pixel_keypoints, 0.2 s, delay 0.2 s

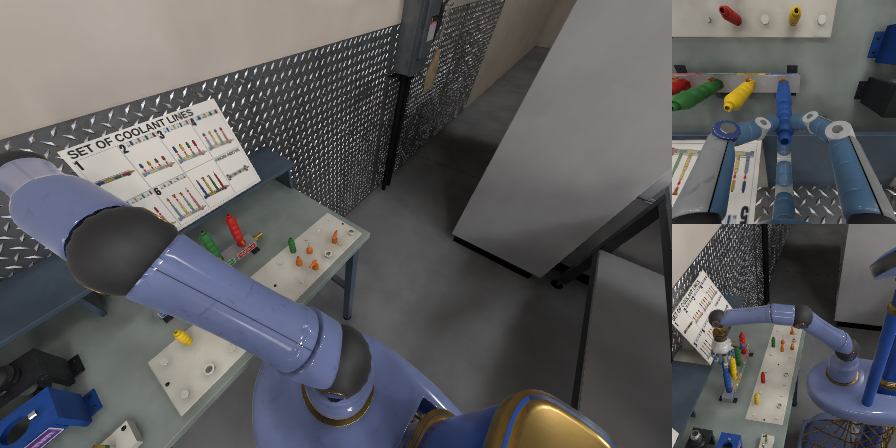R -507 87 586, -1 67 74, -94 25 -25, 16, tips 0 -15 145, 14 8 145, -15 9 145. Base. Camera 729, 0 -68 -74

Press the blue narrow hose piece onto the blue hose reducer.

R258514533304557530284564527t500524485i468485476m533482474 B500500500
